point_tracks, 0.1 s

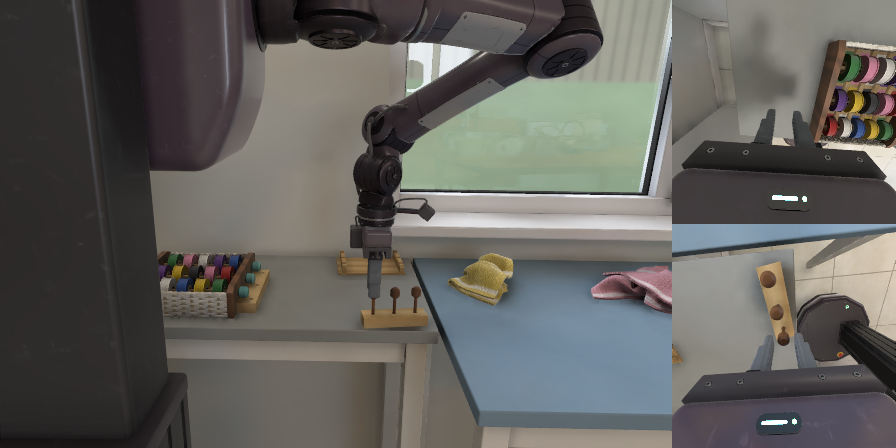R 69 114 850, -1 96 26, -2 26 -96, 29. L -484 2 958, -1 96 27, 100 2 -1, 24. Camera 411, 1 -96 -27
0: (375.0, 222.1, 0.819)
1: (371.8, 280.5, 0.874)
2: (373.5, 291.1, 0.827)
10: (91.9, 166.0, 0.926)
11: (110.1, 224.4, 0.958)
12: (88.5, 224.0, 0.958)

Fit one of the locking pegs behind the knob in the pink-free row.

0: (374.5, 227.5, 0.821)
1: (371.3, 285.3, 0.876)
2: (373.0, 296.2, 0.829)
10: (91.9, 166.0, 0.926)
11: (110.1, 224.4, 0.957)
12: (88.6, 224.0, 0.958)
